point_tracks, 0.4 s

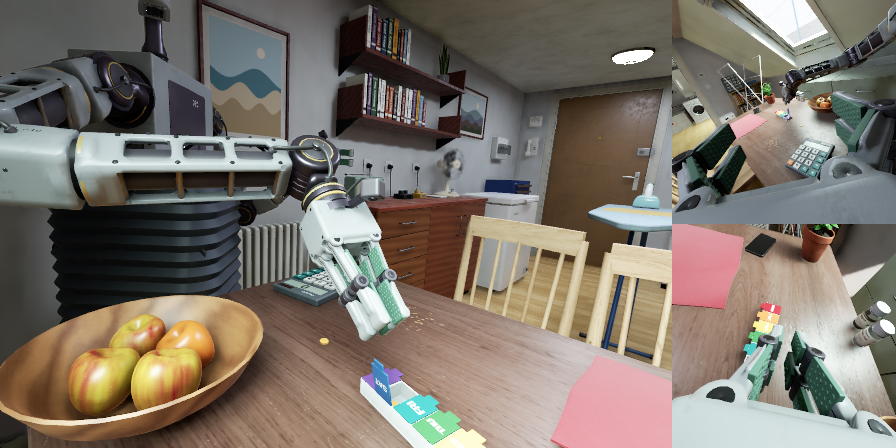R 48 100 356, 37 78 -50, -85 7 -52, 14. L -17 -200 970, 7 24 -97, -100 -3 -8, 112. Camera 291, 4 -98 -17
0: (337.7, 227.5, 0.417)
1: (389.9, 309.9, 0.365)
2: (366.1, 316.4, 0.347)
10: (327.4, 155.0, 1.086)
11: (307.3, 155.7, 0.965)
12: (351.0, 157.5, 0.975)

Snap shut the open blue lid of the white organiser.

0: (322.1, 245.5, 0.409)
1: (373.0, 332.2, 0.357)
2: (348.0, 340.0, 0.340)
10: (327.5, 155.1, 1.086)
11: (307.4, 155.8, 0.965)
12: (351.1, 157.6, 0.975)
